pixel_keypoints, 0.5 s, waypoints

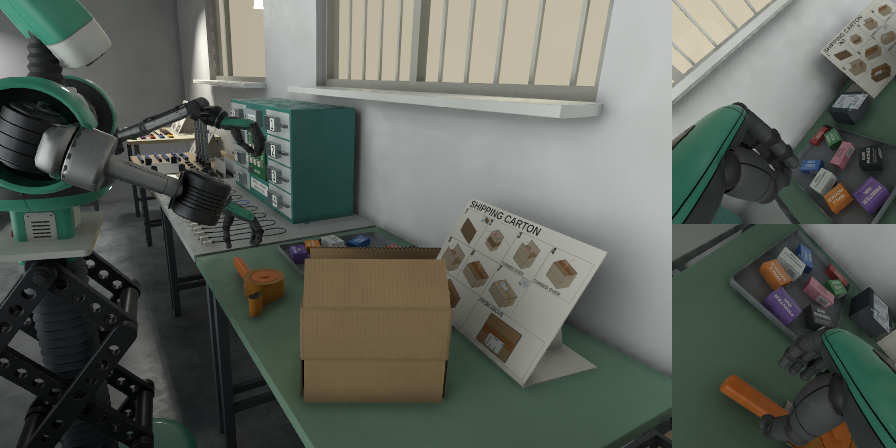R -278 54 1321, -5 96 28, 87 -10 49, 55, tips 15 12 125, 21 81 125, 4 82 125, -13 82 121, -27 84 109. L -246 -220 1388, 41 88 25, -91 37 19, 0, tips 9 -42 122, 21 -48 125, 3 -52 126, -12 -51 122, -28 -53 109. Base. Camera 574, 1 -95 -31

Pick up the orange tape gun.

R406514524395572526417569520t500502500i500499500m500498500r500500500l500499500 L402338500t500499500i500500500m500503499l500499500 B500500500
